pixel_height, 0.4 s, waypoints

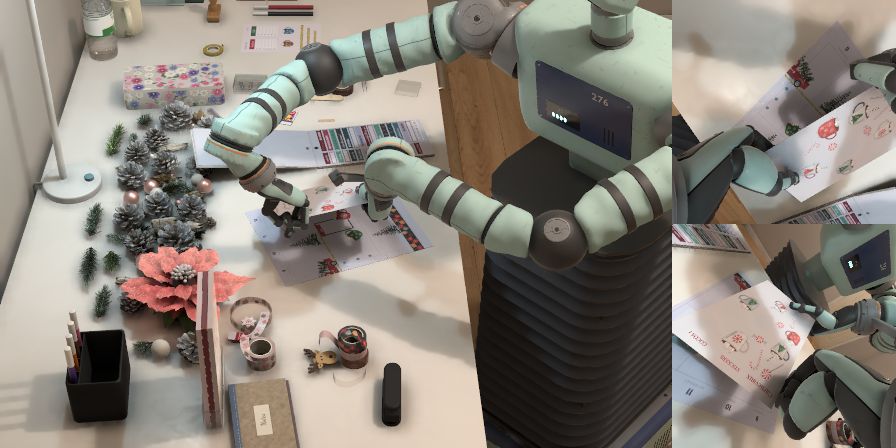R -78 1237 1457, -5 99 -16, 100 6 3, 0, tips 18 37 68, 15 39 104, 5 37 63. L 48 1216 1537, -34 36 87, -32 -91 25, 0, tips 13 -33 104, 17 -40 105, 4 -42 104. Camera 1300, 0 64 77, 100 0 0

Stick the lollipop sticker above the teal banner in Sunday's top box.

R279224054500500500500t500500500i500502501m500500500 L360193084500500500500t504484493i499513493m500503499
